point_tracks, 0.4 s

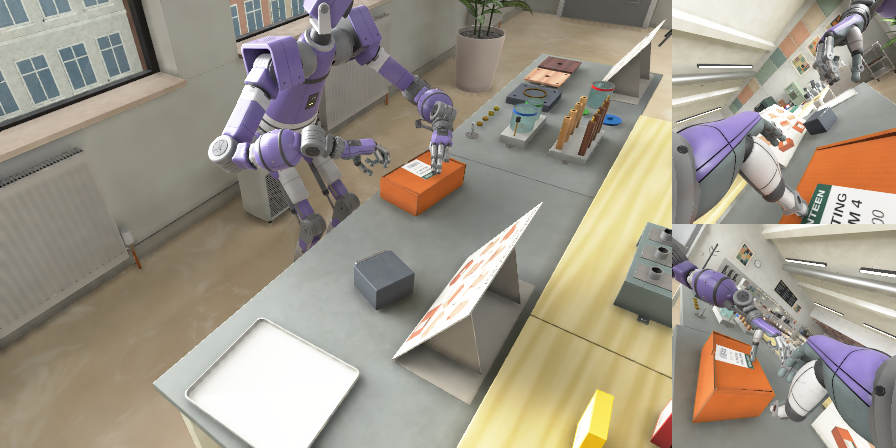R 123 -172 1409, 53 62 58, 84 -49 -23, 35, tips 15 22 124, 23 72 125, 6 72 125, -10 40 66. L 315 -170 1475, -7 100 7, 16 -6 99, 89, tips 16 5 124, 23 -99 125, 7 -99 125, -10 -40 66. Base. Camera 925, -3 -78 -62
0: (355.9, 137.5, 1.339)
1: (367.9, 171.0, 1.416)
2: (383.6, 161.4, 1.403)
3: (0.015, 0.022, 0.124)
4: (0.023, 0.072, 0.125)
5: (0.006, 0.072, 0.125)
6: (-0.010, 0.040, 0.066)
10: (437.6, 131.2, 1.467)
11: (433.6, 170.3, 1.529)
12: (435.2, 168.4, 1.422)
13: (0.016, 0.005, 0.124)
14: (0.023, -0.099, 0.125)
15: (0.007, -0.099, 0.125)
16: (-0.010, -0.040, 0.066)
base: (0.000, 0.000, 0.000)

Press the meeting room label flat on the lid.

0: (356.1, 137.6, 1.339)
1: (368.0, 171.1, 1.416)
2: (383.7, 161.5, 1.403)
3: (0.016, 0.021, 0.124)
4: (0.023, 0.071, 0.125)
10: (438.1, 131.8, 1.465)
11: (434.2, 171.0, 1.527)
12: (436.4, 169.1, 1.420)
13: (0.014, 0.005, 0.125)
14: (0.023, -0.098, 0.125)
16: (-0.010, -0.040, 0.065)
